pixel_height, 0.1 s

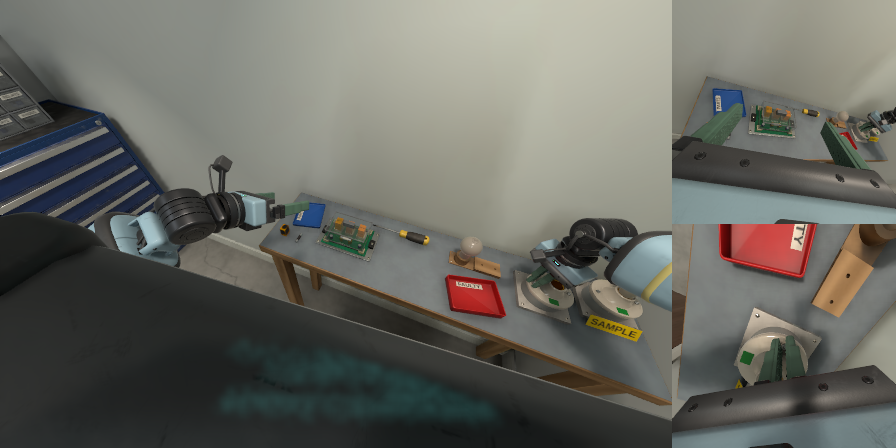R 556 576 291, 0 100 -1, -27 1 96, 7. L -118 360 386, 61 44 66, 79 -27 -55, 110. Base. Camera 641, 0 75 66, 100 0 0

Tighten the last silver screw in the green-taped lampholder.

R534280064500556500493 L285200280
